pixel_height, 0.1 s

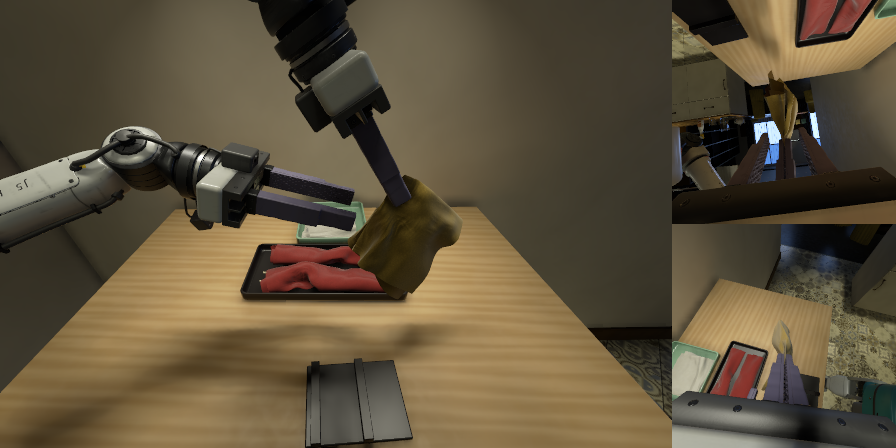R 78 153 296, 52 85 8, 14 1 -99, 3. L 12 178 300, 97 25 -2, 3 0 100, 54. Base. Head 0 34. Camera 453, 0 57 82, 100 0 0

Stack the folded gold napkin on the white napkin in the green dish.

R396191300500500500497 L343211263500511500500 B500500500 E500501
